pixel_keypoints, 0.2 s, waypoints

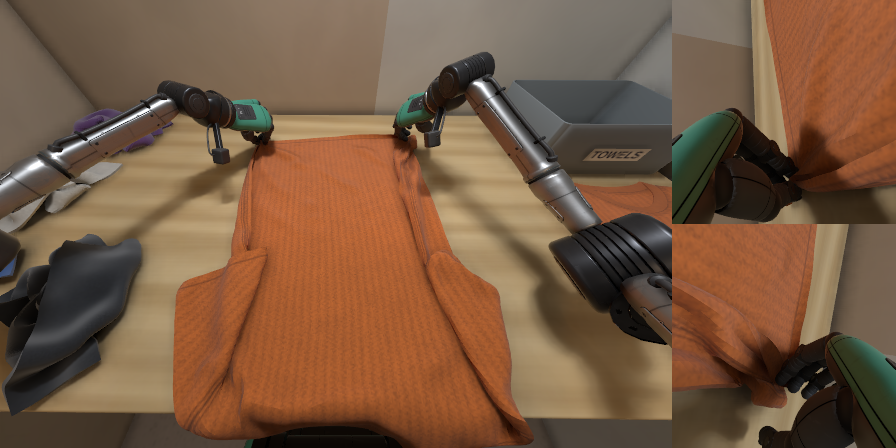R 210 -227 588, 45 18 87, -81 -33 49, 42, tips 15 18 124, 21 75 125, 4 75 125, -13 76 122, -28 78 109. L -200 -225 599, -19 7 98, -91 36 -21, 0, tips 15 -37 125, 21 -52 126, 4 -48 126, -13 -47 122, -27 -49 110. Base. Head 0 34. Camera 347, 0 -62 -78

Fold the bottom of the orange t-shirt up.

R582326503600372501574366506t500500500i500501500m500500501r500500500l500500500 L419339508420377504431373507t506453473i496529485m501514492r500500500l500500500 B500500500
